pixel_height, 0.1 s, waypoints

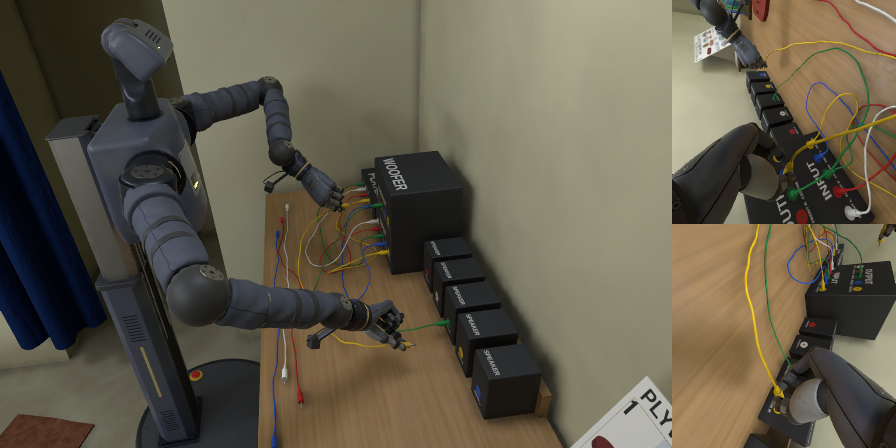R 85 829 811, 70 69 -20, 11 17 98, 1, tips 14 35 125, 16 58 126, 7 45 63, -10 43 56, -22 42 51. L -40 708 1238, 64 68 36, -33 -17 93, 1, tips 14 -36 124, 16 -59 125, 7 -45 64, -10 -43 57, -22 -41 52. Base. Camera 915, -4 53 85, 100 7 0

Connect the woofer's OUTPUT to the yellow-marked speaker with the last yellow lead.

R410342086498487501499t502509497i501492497m500500501r500499501l500499501 L347208213501515502499t502487496i502513496m500500499r500500499l500500500 B500500500
